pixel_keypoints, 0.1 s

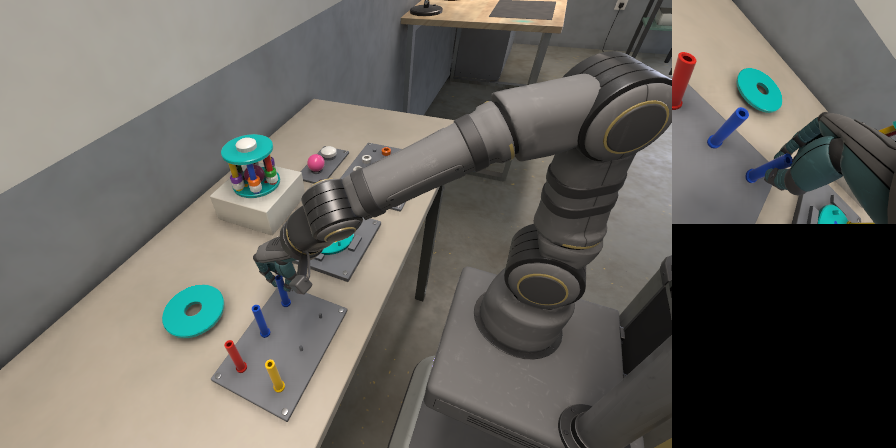R -93 100 604, 7 73 68, -89 -26 37, 3, tips 13 27 104, 13 50 105, 5 36 63. Base. Camera 545, -7 -73 -68

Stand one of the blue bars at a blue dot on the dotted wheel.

R429508496448588498439583495t501508498i501493498m500500497 B500500500
